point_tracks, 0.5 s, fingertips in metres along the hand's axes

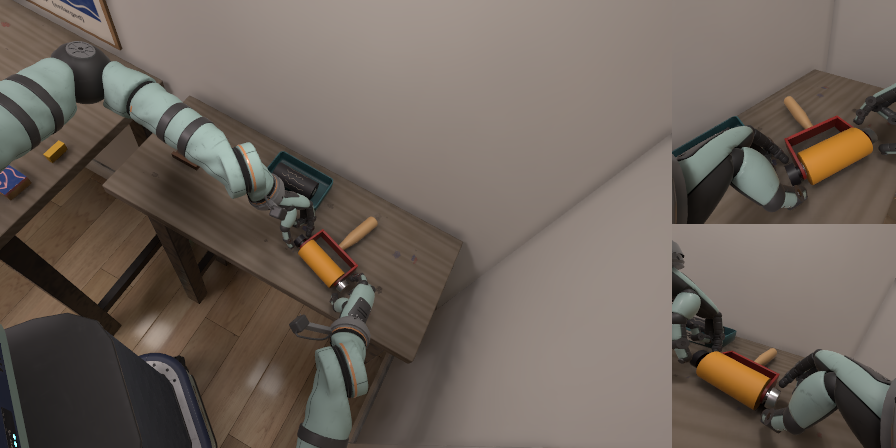R 16 117 809, -30 -11 95, 73 -67 15, 20, tips 13 16 104, 13 62 105, 5 37 59. L -69 25 841, 5 84 54, -64 44 -63, 21, tips 13 -16 104, 13 -63 105, 6 -36 60. Base. Camera 1616, 15 -44 -89
0: (368.3, 306.0, 0.695)
1: (335.8, 294.7, 0.806)
2: (351.8, 279.4, 0.812)
3 thumb: (0.013, 0.016, 0.104)
4 index: (0.013, 0.062, 0.105)
5 middle: (0.005, 0.037, 0.059)
10: (292.5, 180.0, 0.776)
11: (291.4, 241.4, 0.828)
12: (306.3, 231.4, 0.854)
13 thumb: (0.013, -0.016, 0.104)
14 index: (0.013, -0.063, 0.105)
15 middle: (0.006, -0.036, 0.060)
base: (0.000, 0.000, 0.000)

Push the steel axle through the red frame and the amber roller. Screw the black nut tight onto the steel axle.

0: (351.6, 321.4, 0.701)
1: (337.6, 292.0, 0.816)
2: (347.5, 281.8, 0.812)
3 thumb: (0.013, 0.026, 0.104)
4 index: (0.013, 0.053, 0.105)
5 middle: (0.005, 0.036, 0.062)
10: (304.5, 176.3, 0.806)
11: (294.8, 239.2, 0.834)
12: (302.8, 235.6, 0.856)
13 thumb: (0.012, -0.025, 0.105)
14 index: (0.013, -0.052, 0.106)
15 middle: (0.005, -0.036, 0.062)
